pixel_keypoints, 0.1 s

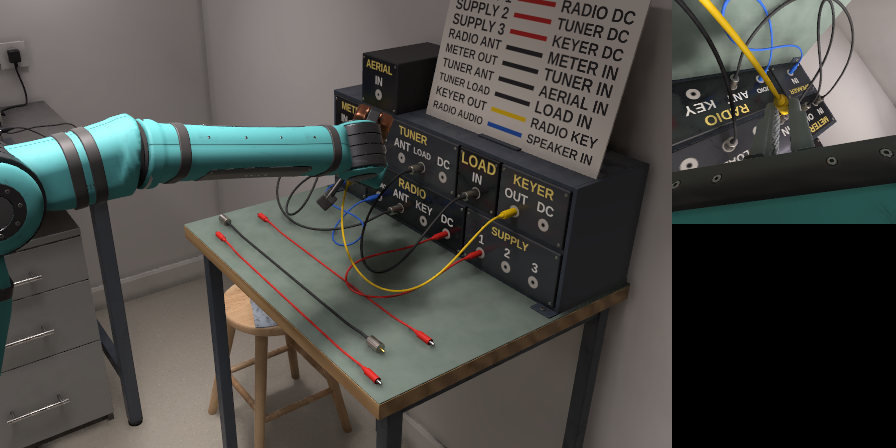R 31 -92 1353, -2 11 99, -92 -38 3, 12. Camera 688, -1 -89 -45

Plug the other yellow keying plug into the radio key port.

R527407490537429489528421491
